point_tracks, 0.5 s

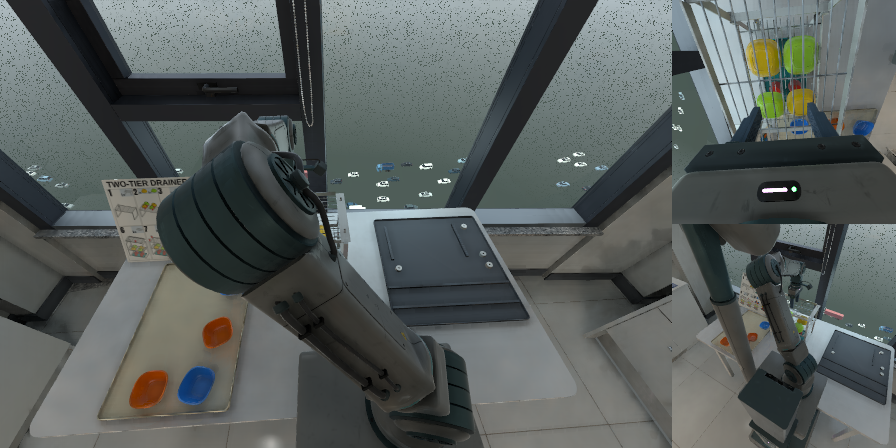R -121 -31 676, 0 66 75, 8 75 -66, 66. Base. Camera 791, 0 -66 -75
0: (282.9, 175.3, 0.586)
1: (290.3, 200.3, 0.704)
2: (289.0, 223.3, 0.647)
base: (0.000, 0.000, 0.000)

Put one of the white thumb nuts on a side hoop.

0: (304.4, 151.9, 0.570)
1: (294.6, 182.3, 0.674)
2: (298.6, 196.4, 0.647)
